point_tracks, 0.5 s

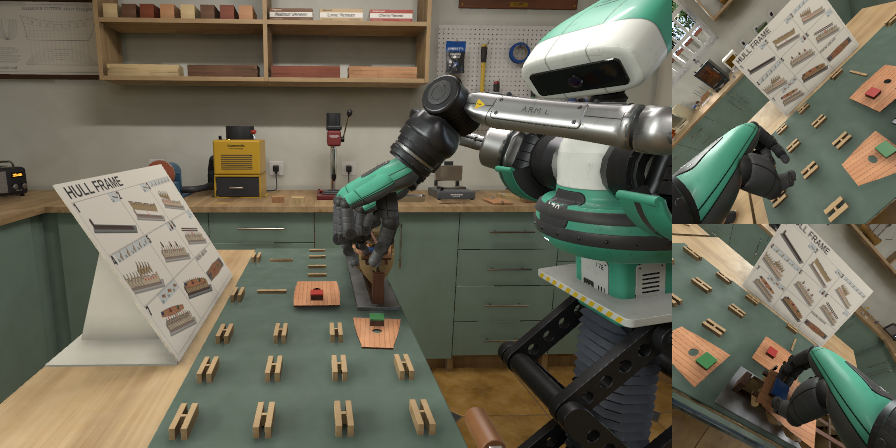R 77 47 905, 1 98 18, -100 1 -3, 20, tips 15 30 124, 24 64 125, 6 65 125, -10 42 56, -22 42 51. L 38 44 617, -1 98 19, 99 3 -13, 4, tips 16 -33 124, 16 -60 125, 7 -44 74, -10 -40 66, -21 -39 59. Base. Camera 335, 1 -98 -19
0: (374.6, 185.9, 0.884)
1: (384.2, 246.5, 0.906)
2: (364.2, 246.8, 0.905)
3: (0.015, 0.030, 0.124)
4: (0.024, 0.064, 0.125)
5: (0.006, 0.065, 0.125)
6: (-0.010, 0.042, 0.056)
7: (-0.022, 0.042, 0.051)
10: (364.8, 166.2, 0.594)
11: (371.8, 256.3, 0.615)
12: (354.1, 255.6, 0.618)
13: (0.016, -0.033, 0.124)
14: (0.016, -0.060, 0.125)
15: (0.007, -0.044, 0.074)
16: (-0.010, -0.040, 0.066)
17: (-0.021, -0.039, 0.059)
base: (0.000, 0.000, 0.000)

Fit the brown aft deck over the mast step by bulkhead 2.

0: (375.1, 186.2, 0.883)
1: (385.6, 246.8, 0.905)
2: (363.8, 247.2, 0.904)
3: (0.015, 0.028, 0.124)
4: (0.023, 0.066, 0.125)
5: (0.006, 0.066, 0.125)
6: (-0.011, 0.042, 0.056)
7: (-0.021, 0.041, 0.051)
10: (364.8, 166.2, 0.594)
11: (371.8, 256.4, 0.615)
12: (354.1, 255.6, 0.618)
13: (0.015, -0.033, 0.124)
14: (0.015, -0.060, 0.125)
